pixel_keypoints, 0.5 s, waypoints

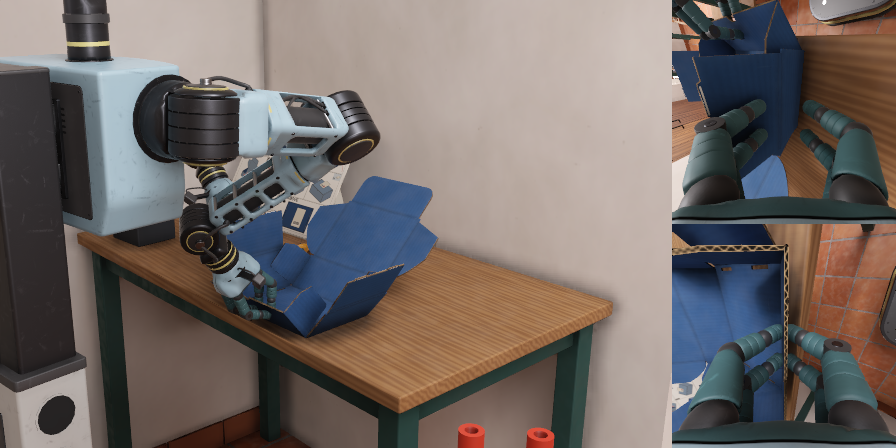R -137 155 1506, 42 67 62, -58 72 -38, 0, tips 19 -6 129, 19 6 130, -19 6 130, -19 -6 130. L -193 30 1691, 45 86 -24, -53 47 70, 37, tips 19 27 131, 19 -26 131, -19 -27 131, -19 27 131. Base. Camera 611, 0 -96 -28

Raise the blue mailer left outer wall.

R393562500429617500422629500t500521487i500467475m500467476r500533476 L414466457424556471442545466i500499500m500500500r500500500 B500500500
